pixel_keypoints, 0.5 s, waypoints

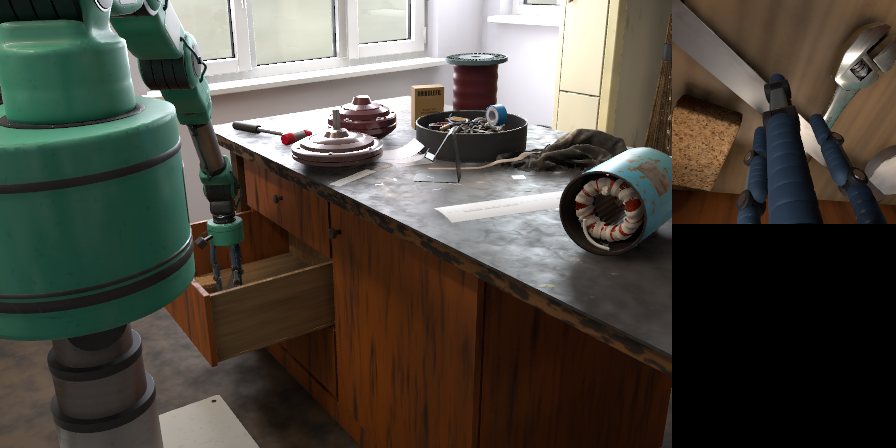R -303 178 1972, 5 95 32, 100 -5 -2, 55. Camera 883, -4 -93 -35

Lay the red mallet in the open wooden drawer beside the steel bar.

R376436458370501457396495464
